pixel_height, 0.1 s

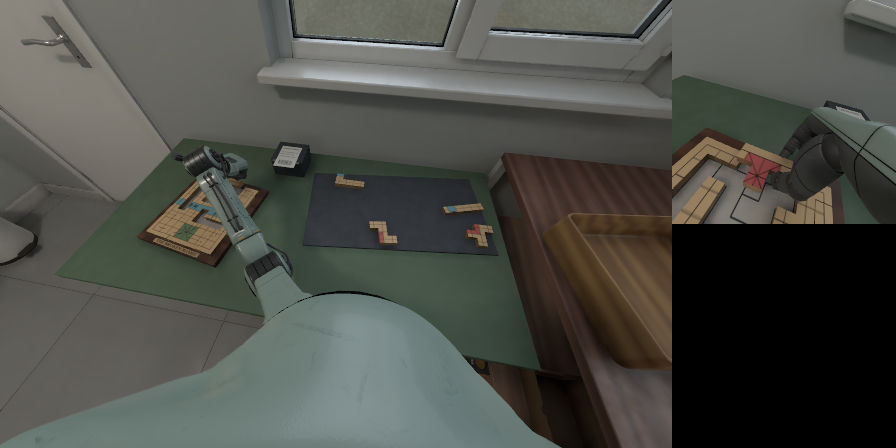R -396 598 618, -32 94 13, 36 0 93, 11, tips 19 36 148, 21 77 150, 9 54 76, -13 52 67. Base. Camera 662, 0 82 57, 100 0 0

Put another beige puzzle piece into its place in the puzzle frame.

R231181058500501501489t503521493i503479493m500500500r500500500 B500500500
